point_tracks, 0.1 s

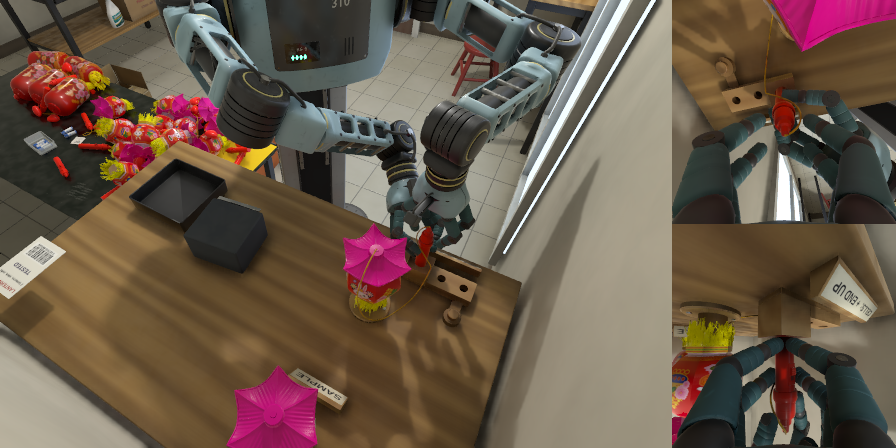R 160 46 720, 20 96 -20, 98 -18 13, 1, tips 19 -8 130, 19 10 130, -19 15 131, -19 -14 130. L 175 6 680, 9 56 82, -72 -53 44, 38, tips 18 27 131, 19 -27 131, -19 -27 131, -19 30 131. Base. Camera 1465, -1 -63 -78
0: (404.7, 187.9, 0.744)
1: (414.4, 248.6, 0.718)
2: (425.1, 246.5, 0.721)
3: (0.019, -0.008, 0.130)
4: (0.019, 0.010, 0.130)
5: (-0.019, 0.015, 0.131)
6: (-0.019, -0.014, 0.130)
10: (442.7, 182.4, 0.581)
11: (419.7, 217.7, 0.692)
12: (447.0, 234.9, 0.667)
13: (0.018, 0.027, 0.131)
14: (0.019, -0.027, 0.131)
15: (-0.019, -0.027, 0.131)
16: (-0.019, 0.030, 0.131)
base: (0.000, 0.000, 0.000)

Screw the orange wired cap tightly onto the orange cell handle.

0: (405.0, 188.8, 0.744)
1: (415.4, 249.3, 0.718)
2: (425.4, 247.3, 0.720)
3: (0.019, 0.025, 0.106)
4: (0.019, -0.034, 0.090)
5: (-0.019, -0.030, 0.093)
6: (-0.019, 0.029, 0.094)
10: (441.8, 181.9, 0.582)
11: (412.2, 221.4, 0.687)
12: (445.0, 227.7, 0.677)
14: (0.019, -0.028, 0.131)
16: (-0.019, 0.028, 0.131)
